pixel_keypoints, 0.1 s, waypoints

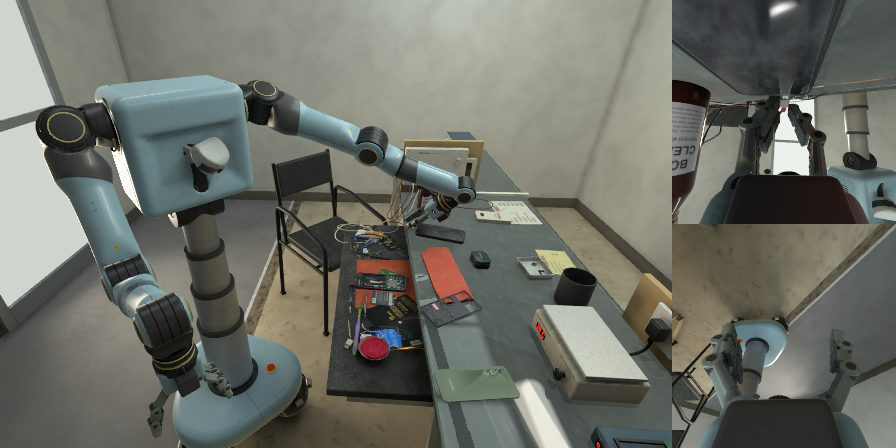R -265 346 677, 0 86 50, -76 33 -56, 104. L 255 1 1273, -60 46 65, -48 45 -76, 11. Camera 732, -1 -87 -49

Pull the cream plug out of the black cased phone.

R343712502388747501323810501 L602473491577505494579501488
